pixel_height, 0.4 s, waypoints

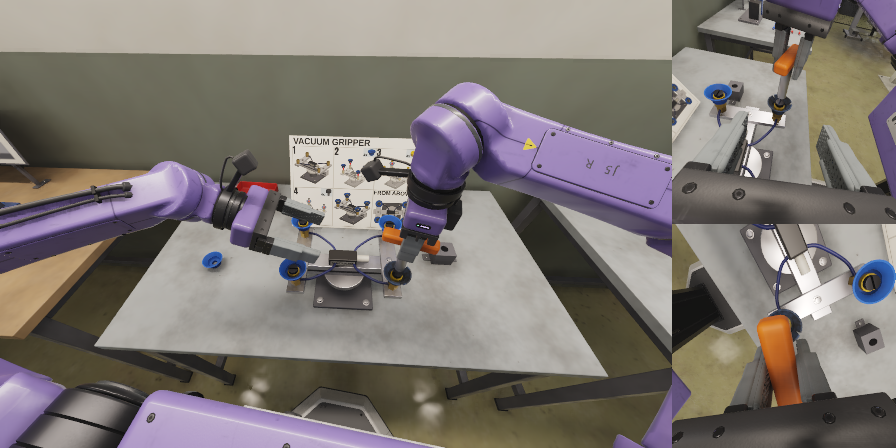R 129 322 239, 0 100 1, 34 -1 94, 28. L -38 299 246, 91 40 -5, -5 0 -100, 74. Base. Head 9 48. Camera 599, 0 74 67, 100 0 0

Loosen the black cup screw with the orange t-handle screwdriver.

R409242289500529500472 L313234301 B500500500
